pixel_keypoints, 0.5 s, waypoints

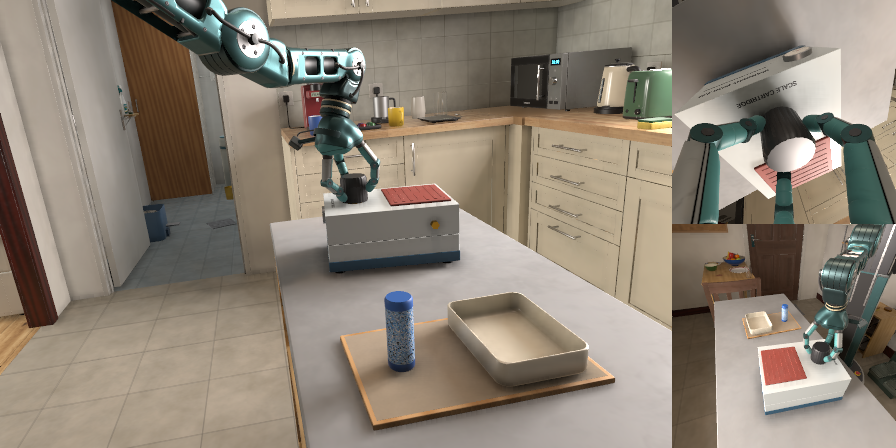R 36 -76 996, 28 83 47, 66 -53 53, 49, tips 0 -33 151, 29 17 152, -28 16 152. Base. Camera 1178, -8 -95 -29

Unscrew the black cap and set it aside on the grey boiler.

R520362490522451497512433503t500531486i461478474m539478475
